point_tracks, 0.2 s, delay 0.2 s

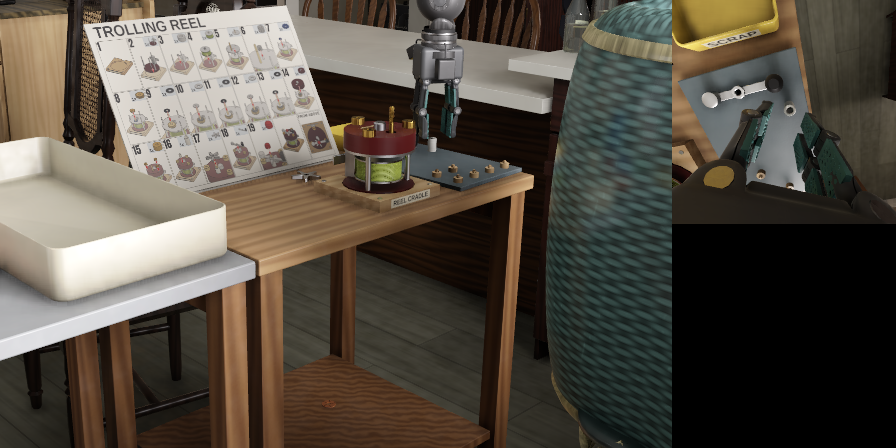R 182 -181 1795, -1 94 33, 97 -7 23, 40. Camera 473, 1 -95 -33
0: (437.0, 59.4, 1.755)
1: (418.4, 125.3, 1.788)
2: (449.2, 123.9, 1.802)

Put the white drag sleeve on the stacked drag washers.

0: (436.6, 66.6, 1.764)
1: (421.8, 131.8, 1.799)
2: (445.1, 130.7, 1.809)
